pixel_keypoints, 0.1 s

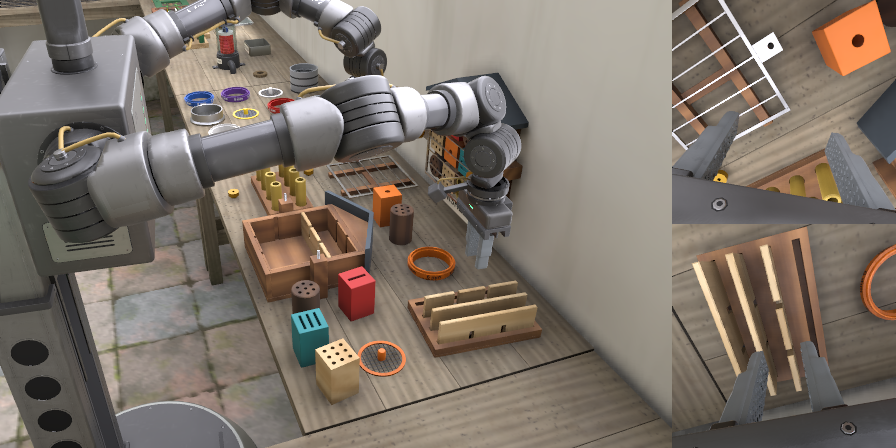R 252 56 1102, 0 84 54, -25 -52 81, 30. L 64 -179 1461, 0 84 54, -41 49 -77, 76. Base. Camera 1585, 0 -84 -54

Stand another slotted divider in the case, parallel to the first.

R647459500 L527315500 B500500500
